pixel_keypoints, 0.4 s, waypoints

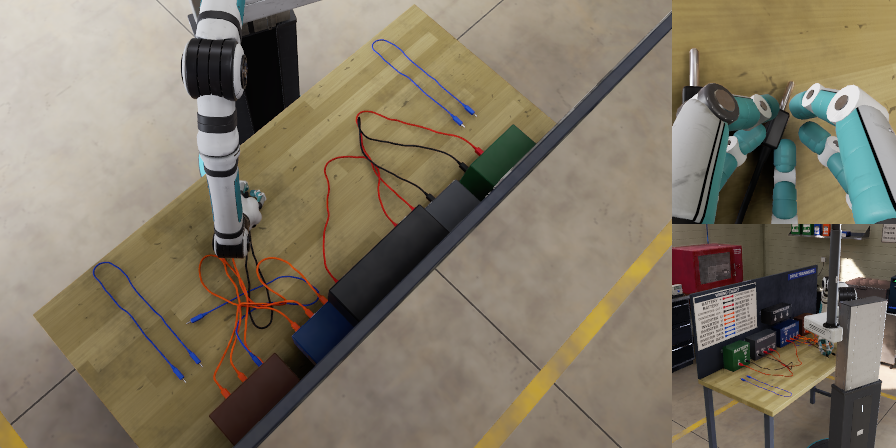R -240 -74 1405, -3 -46 89, 94 29 18, 25, tips 0 -20 146, 20 -6 147, 12 16 147, -12 18 147, -21 -8 147. Base. Camera 1351, 4 -31 -95

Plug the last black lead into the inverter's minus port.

R403487500404455501414460499t500507498i491503497m493491497r503493497l506504497 B500500500
